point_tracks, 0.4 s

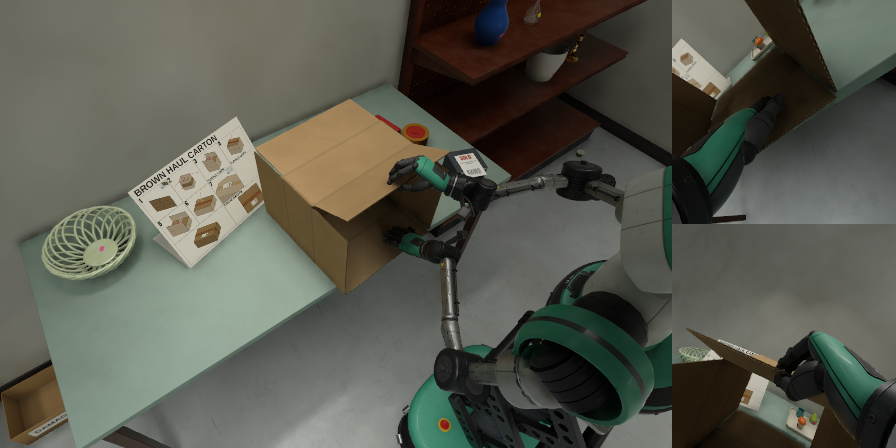R 147 -109 1025, -81 18 55, -46 -79 -41, 0, tips 16 37 123, 22 50 125, 4 51 124, -12 50 120, -26 48 108. L 244 99 1323, -7 51 86, 60 70 -37, 26, tips 56 -104 74, 27 -144 96, 11 -146 109, -18 -146 97, -40 -123 85. Base. Camera 1104, 1 -60 -80
0: (436.2, 168.5, 0.959)
1: (393.4, 183.8, 1.029)
2: (390.3, 177.3, 1.021)
3: (0.016, 0.037, 0.123)
4: (0.022, 0.050, 0.125)
5: (0.004, 0.051, 0.124)
6: (-0.012, 0.050, 0.120)
7: (-0.026, 0.048, 0.108)
10: (417.0, 235.2, 1.220)
11: (412.9, 257.8, 1.315)
12: (403.6, 247.7, 1.332)
13: (0.056, -0.104, 0.074)
14: (0.027, -0.144, 0.096)
15: (0.011, -0.146, 0.109)
16: (-0.018, -0.146, 0.097)
17: (-0.040, -0.123, 0.085)
base: (0.000, 0.000, 0.000)

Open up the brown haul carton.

0: (433.7, 170.4, 0.955)
1: (390.9, 185.7, 1.026)
2: (387.8, 179.2, 1.018)
3: (0.020, 0.066, 0.109)
4: (0.019, 0.030, 0.115)
5: (0.005, 0.048, 0.123)
6: (-0.011, 0.046, 0.118)
7: (-0.027, 0.049, 0.109)
10: (393.9, 237.1, 1.137)
11: (406.3, 251.9, 1.235)
12: (395.6, 242.2, 1.255)
13: (0.056, -0.105, 0.074)
15: (0.005, -0.148, 0.108)
16: (-0.018, -0.145, 0.097)
17: (-0.040, -0.123, 0.084)
